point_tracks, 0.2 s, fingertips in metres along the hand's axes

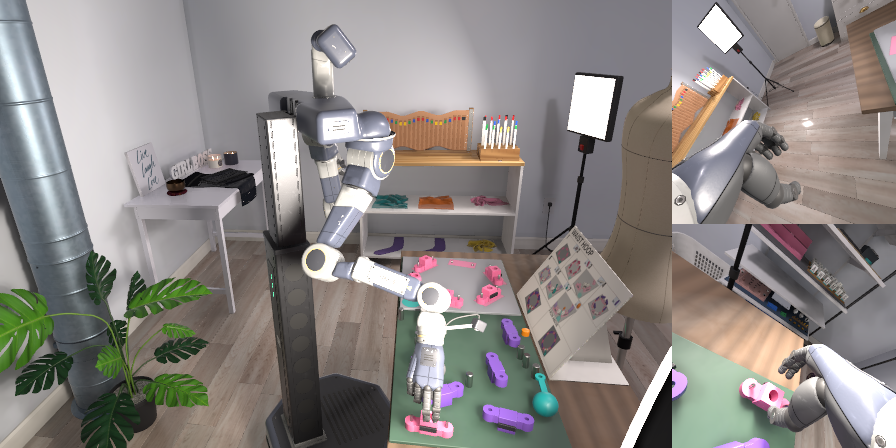R 214 403 1009, 4 92 38, -29 38 -88, 49, tips 15 15 124, 24 79 126, 6 79 126, -10 40 66, -21 39 59. L 77 -129 1983, 4 92 38, -90 20 -38, 49, tips 15 -15 124, 21 -79 125, 4 -79 125, -12 -79 122, -28 -81 109. Base. Camera 849, -4 -92 -38
0: (433.5, 361.0, 0.963)
1: (432.8, 393.5, 1.039)
2: (429.8, 416.2, 0.978)
3 thumb: (0.015, 0.015, 0.124)
4 index: (0.024, 0.079, 0.126)
5 middle: (0.006, 0.079, 0.126)
6 ring: (-0.010, 0.040, 0.066)
7 little: (-0.021, 0.039, 0.059)
10: (351.8, 166.7, 1.937)
11: (345.6, 194.8, 1.970)
12: (359.5, 192.1, 1.995)
13 thumb: (0.015, -0.015, 0.124)
14 index: (0.021, -0.079, 0.125)
15 middle: (0.004, -0.079, 0.125)
16 ring: (-0.012, -0.079, 0.122)
17 little: (-0.028, -0.081, 0.109)
base: (0.000, 0.000, 0.000)

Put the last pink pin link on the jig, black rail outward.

0: (431.8, 364.4, 0.967)
1: (430.9, 396.5, 1.044)
2: (427.9, 419.3, 0.983)
3 thumb: (0.015, 0.015, 0.125)
10: (351.8, 166.7, 1.937)
11: (345.6, 194.8, 1.970)
12: (359.6, 192.1, 1.996)
14 index: (0.021, -0.079, 0.126)
15 middle: (0.004, -0.078, 0.125)
17 little: (-0.027, -0.081, 0.109)
